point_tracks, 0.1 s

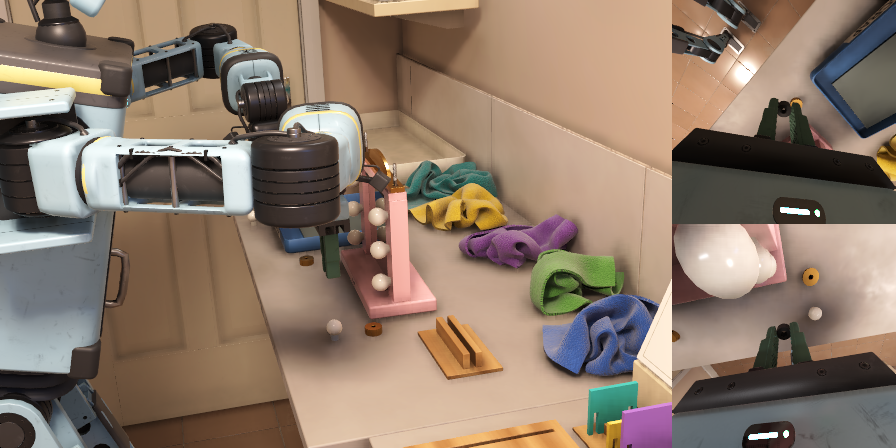R -7 66 1286, 7 94 34, 21 32 -92, 18. L -110 -19 1524, 7 94 33, 72 -28 63, 18. Base. Camera 586, -6 -94 -33
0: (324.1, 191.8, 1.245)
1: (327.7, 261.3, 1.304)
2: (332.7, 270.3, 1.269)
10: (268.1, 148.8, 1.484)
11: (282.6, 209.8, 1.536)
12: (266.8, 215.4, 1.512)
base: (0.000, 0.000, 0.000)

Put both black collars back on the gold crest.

0: (323.8, 152.3, 1.226)
1: (328.9, 226.7, 1.276)
2: (330.3, 231.1, 1.257)
10: (273.9, 114.2, 1.462)
11: (283.9, 178.3, 1.509)
12: (276.2, 181.3, 1.494)
